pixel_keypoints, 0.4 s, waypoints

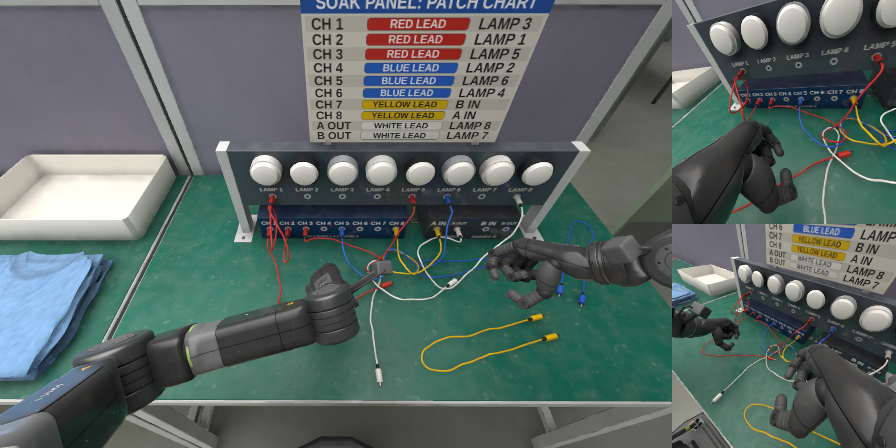R 275 110 523, -47 73 49, -30 -66 69, 13, tips 17 27 106, 17 67 108, 6 43 74, -10 40 66, -21 39 60. L 22 148 672, 35 47 81, 50 63 -59, 9, tips 17 -30 106, 18 -65 107, 6 -43 73, -10 -40 66, -21 -39 59. Base. Head 0 47. Camera 1486, 0 -68 -73

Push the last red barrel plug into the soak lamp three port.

R719521500668610497653582503t500500500i500500500m500500500r500500500l500500500 L490594566513624560507612554t500501500i499500500m501500501l501500500 B500500500
